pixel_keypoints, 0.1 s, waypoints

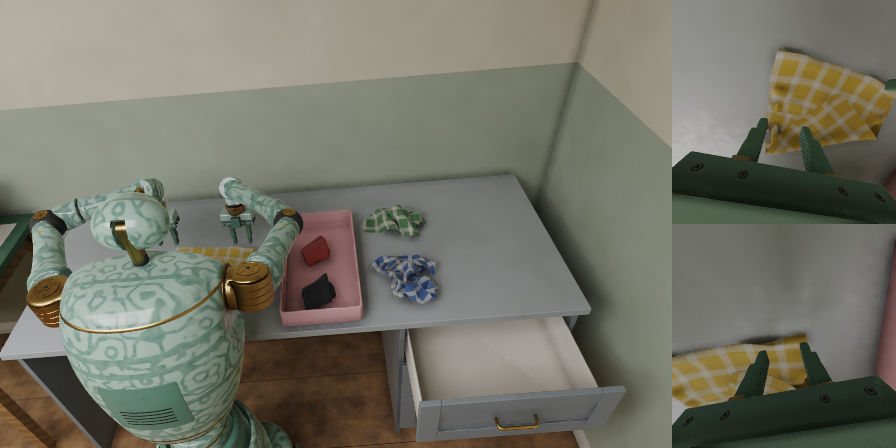R -336 57 1693, 7 85 52, 100 -4 -6, 44. L -560 57 1571, 7 76 65, 100 -5 -5, 44. Base. Camera 1179, -7 -75 -66

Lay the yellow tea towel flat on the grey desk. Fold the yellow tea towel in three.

R404478497400524493417524492 L332470575349515558331517557 B500500500
